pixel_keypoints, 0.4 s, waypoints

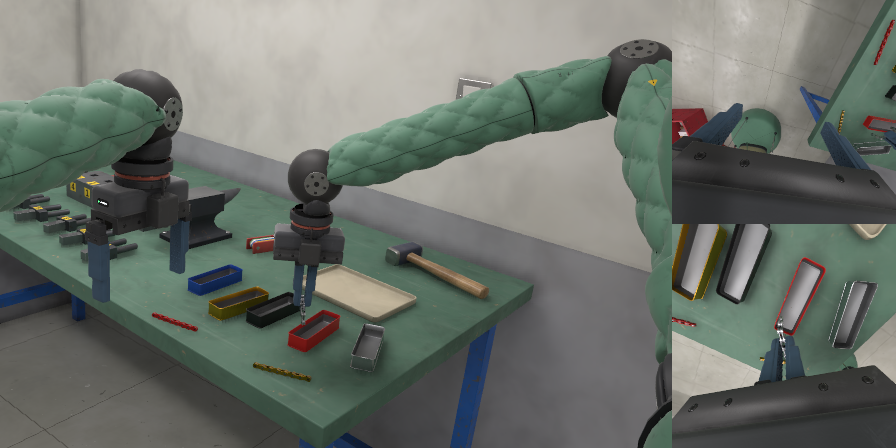R -56 123 1037, -12 94 32, 99 8 13, 6. L -242 65 774, -11 94 31, 53 -21 82, 110. Camera 540, 11 -94 -31

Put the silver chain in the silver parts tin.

R546533511530629514543633507 L307438500344556500263599500
